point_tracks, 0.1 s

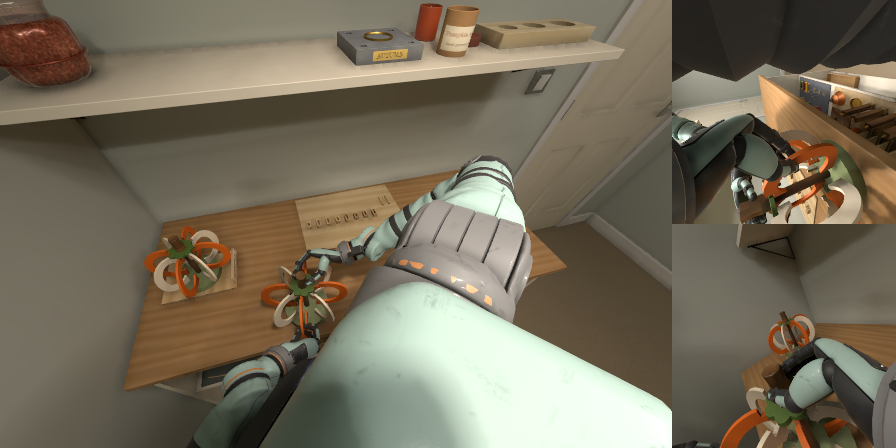R -85 139 634, -57 79 -23, -79 -46 39, 19, tips 12 24 104, 15 54 105, 3 57 106. L -77 262 607, -15 -10 98, -98 12 -14, 1, tips 11 -30 105, 17 -44 104, 1 -43 105. Base. Head -57 49. Camera 746, 0 -65 -76
0: (328.7, 239.8, 0.662)
1: (307.1, 282.1, 0.626)
2: (295.6, 273.6, 0.642)
3: (0.012, 0.024, 0.104)
4: (0.015, 0.054, 0.105)
5: (0.003, 0.057, 0.106)
10: (304.9, 363.5, 0.489)
11: (299.0, 331.9, 0.605)
12: (307.7, 330.4, 0.608)
13: (0.011, -0.030, 0.105)
14: (0.017, -0.044, 0.104)
15: (0.001, -0.043, 0.105)
base: (0.000, 0.000, 0.000)
head: (-0.994, 0.855)

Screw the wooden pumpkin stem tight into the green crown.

0: (330.1, 240.9, 0.662)
1: (305.2, 280.9, 0.631)
2: (298.3, 275.4, 0.641)
3: (0.015, 0.053, 0.091)
4: (0.016, 0.034, 0.097)
5: (0.004, 0.043, 0.100)
10: (305.0, 363.5, 0.488)
11: (299.3, 331.9, 0.605)
12: (307.5, 330.4, 0.608)
13: (0.013, -0.046, 0.099)
14: (0.017, -0.039, 0.103)
15: (0.004, -0.033, 0.100)
